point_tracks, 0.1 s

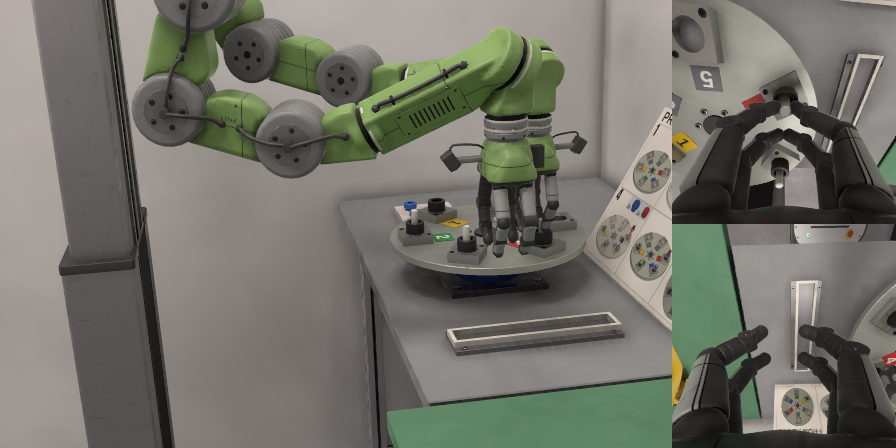R 240 23 1359, 5 95 32, -13 -31 94, 34, tips 19 -25 146, 18 25 146, -18 24 147, -18 -25 147. L 321 -4 1576, 5 95 32, 17 30 -94, 8, tips 18 13 147, 18 -11 148, -18 -6 146, -18 6 146. Base. Camera 645, -6 -95 -31
0: (505.0, 156.9, 1.321)
1: (510.6, 245.3, 1.333)
2: (499.4, 233.0, 1.384)
3: (0.019, -0.025, 0.146)
4: (0.018, 0.025, 0.146)
5: (-0.018, 0.024, 0.147)
6: (-0.018, -0.025, 0.147)
10: (531.5, 149.7, 1.538)
11: (533.8, 223.3, 1.563)
12: (527.6, 218.2, 1.589)
13: (0.018, 0.013, 0.147)
14: (0.018, -0.011, 0.148)
15: (-0.018, -0.006, 0.146)
16: (-0.018, 0.006, 0.146)
base: (0.000, 0.000, 0.000)

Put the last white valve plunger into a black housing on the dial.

0: (505.2, 156.9, 1.321)
1: (510.8, 245.3, 1.333)
2: (499.6, 233.1, 1.384)
4: (0.018, 0.026, 0.147)
5: (-0.018, 0.025, 0.147)
6: (-0.018, -0.024, 0.147)
10: (531.6, 150.2, 1.539)
11: (534.0, 223.9, 1.563)
12: (527.4, 218.6, 1.590)
13: (0.018, 0.015, 0.147)
14: (0.018, -0.012, 0.147)
15: (-0.018, -0.008, 0.146)
16: (-0.018, 0.008, 0.146)
